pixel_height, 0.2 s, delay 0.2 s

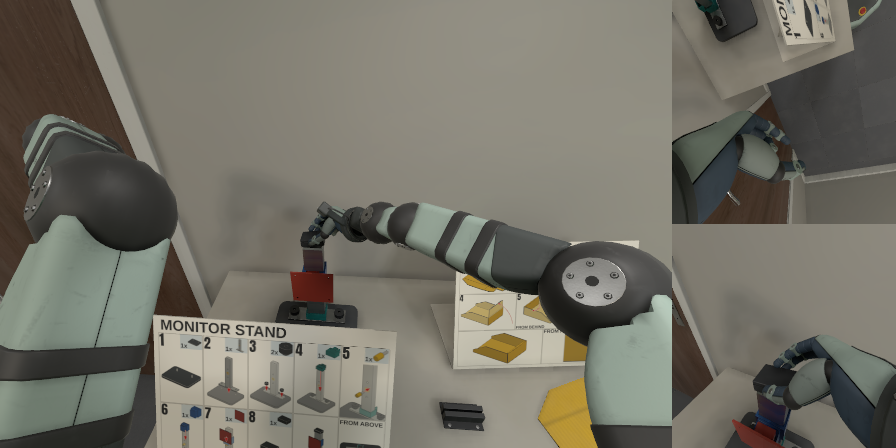R -48 411 517, -70 71 8, 9 -3 100, 26, tips 12 18 104, 20 55 105, 4 59 106, -9 36 46. L -445 355 372, -80 49 -34, -37 -86 -35, 17, tips 12 -19 105, 13 -60 105, 6 -37 62, -8 -34 55. Base. Head 9 36. Camera 707, 0 60 80, 100 0 0

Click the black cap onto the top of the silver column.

R313234295505500507485t500528491i499490497m500481492r500500500 L070261352t500500500i500500500m500500500r500500500 B500500500
